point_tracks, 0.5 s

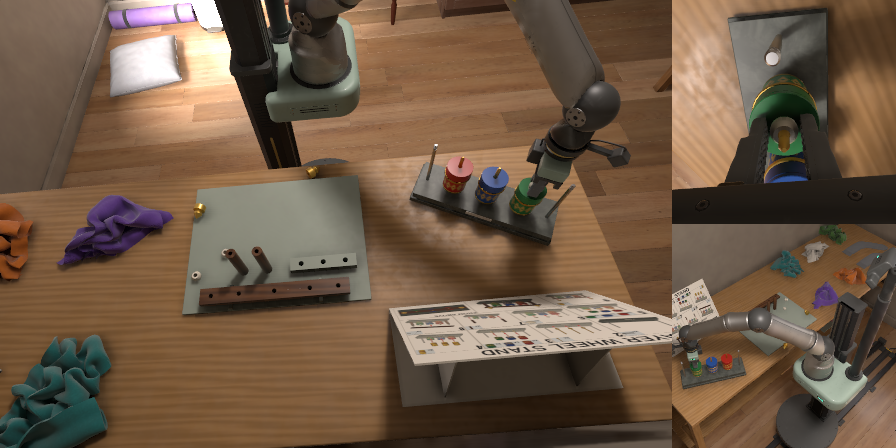R 418 -82 809, 7 47 88, -41 82 -40, 25. Base. Camera 833, -6 -47 -88
0: (560.4, 147.3, 0.703)
1: (537.0, 175.6, 0.818)
2: (532.6, 192.4, 0.800)
base: (0.000, 0.000, 0.000)

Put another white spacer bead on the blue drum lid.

0: (562.9, 142.6, 0.692)
1: (539.1, 170.7, 0.808)
2: (534.0, 190.4, 0.787)
